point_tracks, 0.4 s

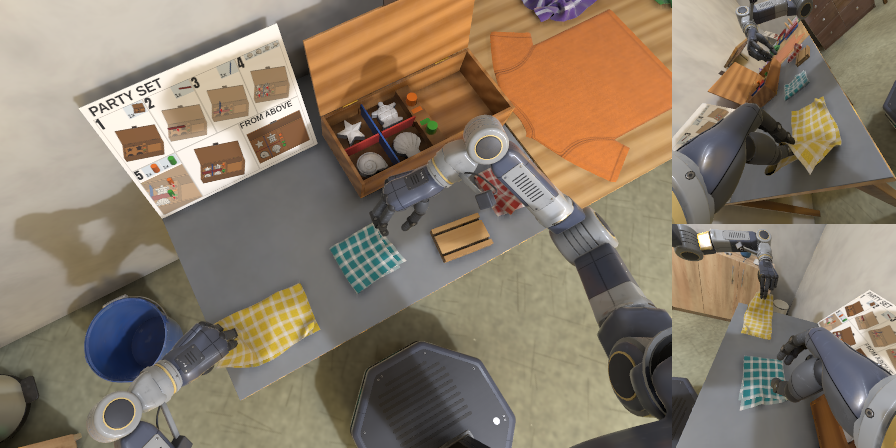R 118 5 835, -13 62 78, -97 8 -23, 29, tips 15 25 124, 23 69 125, 6 69 125, -10 40 66, -21 39 60. L -212 234 828, 15 3 99, -74 67 9, 0, tips 16 -39 126, 24 -51 126, 9 -50 127, -10 -43 56, -22 -42 51. Base. Camera 946, -1 -32 -95
0: (410.6, 184.2, 0.741)
1: (405.7, 224.7, 0.840)
2: (382.5, 226.7, 0.829)
3: (0.015, 0.025, 0.124)
4: (0.023, 0.069, 0.125)
5: (0.006, 0.069, 0.125)
6: (-0.010, 0.040, 0.066)
7: (-0.021, 0.039, 0.060)
10: (199.2, 358.9, 0.709)
11: (223.9, 344.7, 0.828)
12: (231.2, 338.2, 0.827)
13: (0.016, -0.039, 0.126)
14: (0.024, -0.051, 0.126)
15: (0.009, -0.050, 0.127)
16: (-0.010, -0.043, 0.056)
17: (-0.022, -0.042, 0.051)
base: (0.000, 0.000, 0.000)

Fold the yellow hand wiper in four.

0: (410.6, 184.2, 0.741)
1: (405.7, 224.7, 0.840)
2: (382.4, 226.7, 0.828)
10: (227.3, 344.8, 0.702)
11: (236.9, 336.6, 0.821)
12: (245.2, 330.3, 0.823)
13: (0.017, -0.058, 0.119)
14: (0.022, -0.043, 0.123)
15: (0.006, -0.040, 0.121)
16: (-0.011, -0.042, 0.056)
17: (-0.021, -0.041, 0.052)
